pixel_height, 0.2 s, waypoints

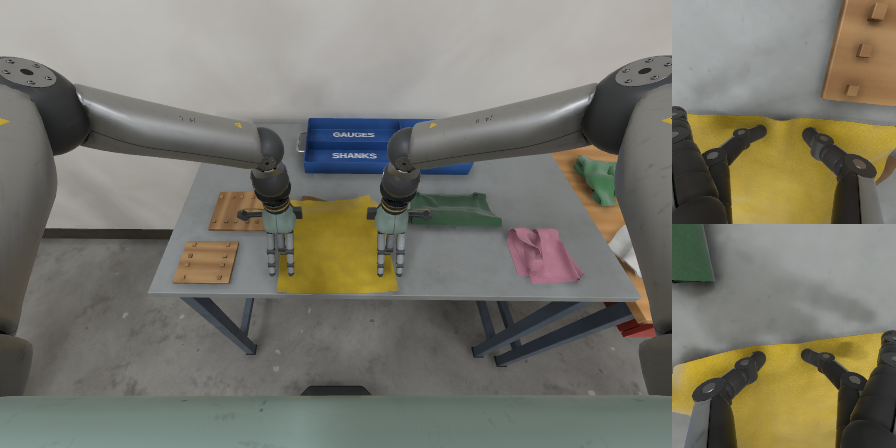R 130 647 410, 0 100 1, 1 1 -100, 40, tips 0 -30 145, 23 102 129, 0 27 146, -23 102 130. L -134 647 412, -1 100 1, -1 -1 100, 40, tips 0 30 144, 23 -102 130, 0 -27 145, -23 -102 129. Base. Head 0 54. Camera 665, 0 81 58, 100 0 0

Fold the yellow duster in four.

R383239015500501500467t500516496i500494505m500478494r500495504 L285239014500500500468t500485496i500506504m500521494r500506505 B500500500 E499500
